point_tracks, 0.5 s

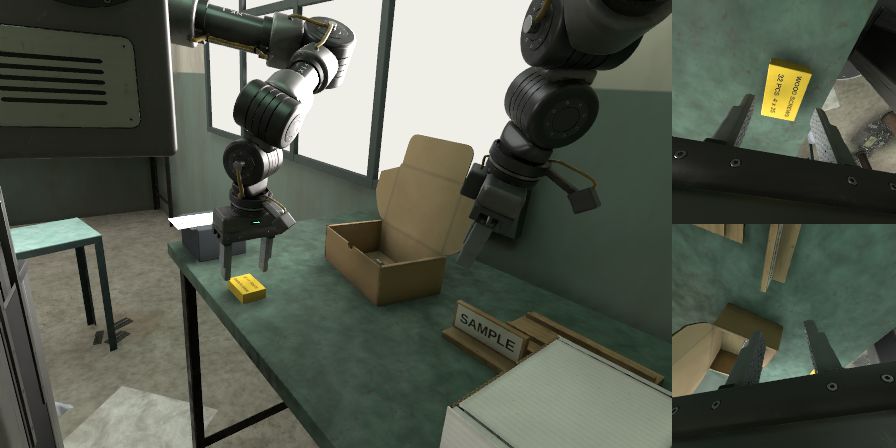R 187 33 553, -21 78 59, -44 47 -77, 44. L -165 80 720, -17 88 45, -80 15 -58, 62. Base. Camera 372, 6 -94 -33
0: (509.1, 173.8, 0.482)
1: (472.6, 235.7, 0.577)
2: (464.5, 259.2, 0.528)
10: (248.9, 207.8, 0.666)
11: (222.5, 271.9, 0.696)
12: (264.6, 262.4, 0.744)
base: (0.000, 0.000, 0.000)

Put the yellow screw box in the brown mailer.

0: (509.3, 174.0, 0.481)
1: (472.7, 235.9, 0.577)
2: (464.5, 259.4, 0.528)
10: (250.0, 226.7, 0.678)
11: (224.0, 288.9, 0.708)
12: (265.3, 278.5, 0.756)
